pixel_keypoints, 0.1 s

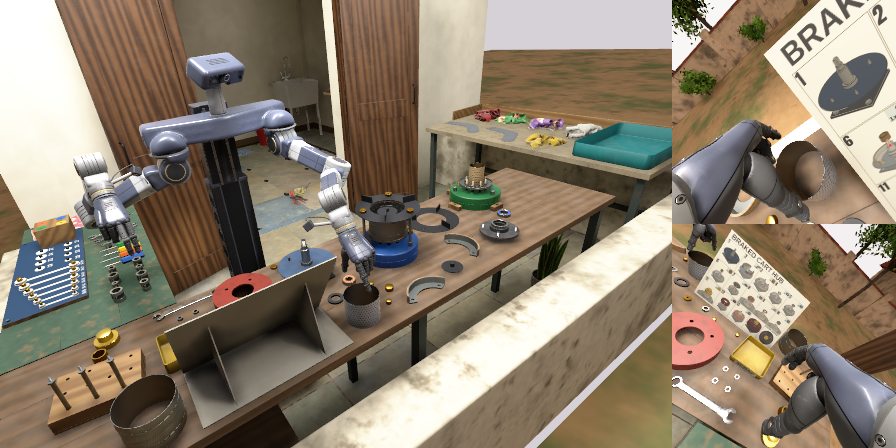R -580 53 1062, 9 88 47, 59 33 -74, 84, tips 15 -3 124, 24 96 126, 6 97 125, -10 40 66, -21 40 59. L 58 155 1074, 9 87 48, -54 -36 76, 72, tips 15 13 123, 15 -106 124, 6 -43 74, -10 -40 66, -21 -39 60. Base. Camera 782, -9 -88 -47

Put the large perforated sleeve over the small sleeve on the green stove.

R279470500292516503299538497t500500500i500500500m500500500r500500500l500500499 L517530500510572500529595499t500500500i500500500m500500500l500499499 B500500500
